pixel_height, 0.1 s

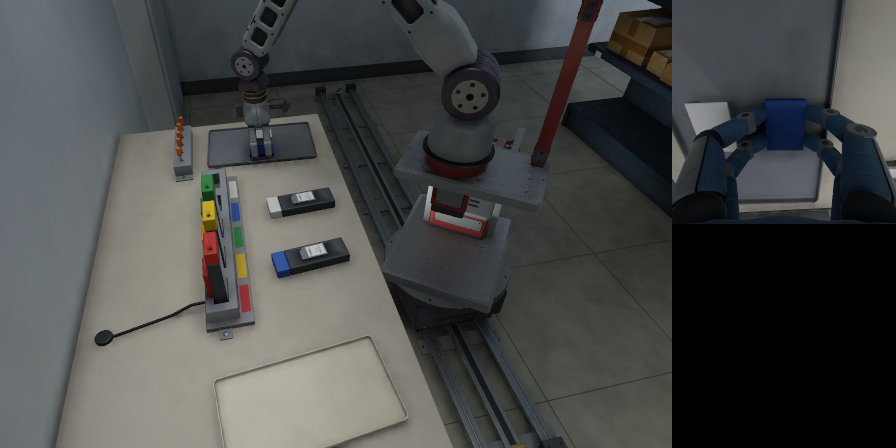R -207 725 1139, 1 100 0, 17 0 -99, 41, tips 18 -27 146, 18 30 146, -18 30 146, -18 -28 146. Base. Camera 744, 0 66 75, 100 0 0

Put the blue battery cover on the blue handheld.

R260143034500500500485t500519494i500472491m500472491r500524492 B500500500
